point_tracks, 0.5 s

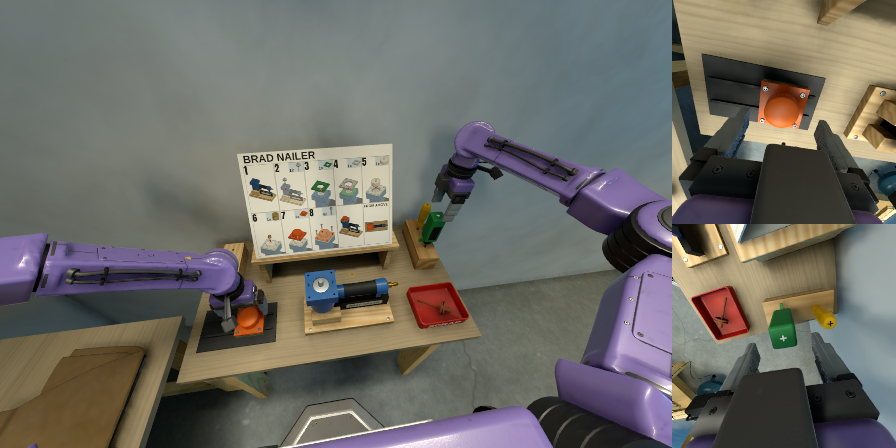R 319 -49 672, -1 69 73, -5 -72 69, 75. L -250 241 620, 0 69 72, 99 -9 10, 94. Base. Camera 1470, 0 -69 -72
0: (457.5, 172.8, 0.585)
1: (447.7, 218.0, 0.640)
2: (435.7, 196.6, 0.705)
10: (230.2, 289.3, 0.533)
11: (265.7, 307.2, 0.626)
12: (223.3, 312.6, 0.615)
base: (0.000, 0.000, 0.000)

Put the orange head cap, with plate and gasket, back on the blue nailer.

0: (457.7, 172.8, 0.585)
1: (447.8, 218.1, 0.640)
2: (435.8, 196.7, 0.705)
10: (230.2, 291.9, 0.540)
11: (265.3, 309.2, 0.632)
12: (223.3, 314.5, 0.621)
